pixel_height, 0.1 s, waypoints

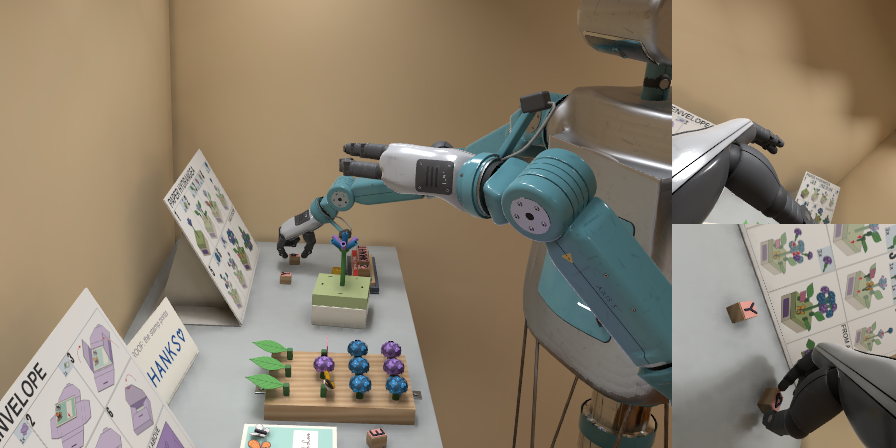R -72 678 1736, -5 89 46, -99 0 -12, 18, tips 15 23 124, 16 69 125, 6 43 74. L 84 207 861, -10 13 99, 99 -1 10, 96, tips 15 12 123, 21 -106 124, 4 -106 125. Base. Camera 705, 1 32 95, 100 -4 0

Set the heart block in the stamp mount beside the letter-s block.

R293254025500499500494t500504500i500496500m499500500 L400153499500500500500 B500500500
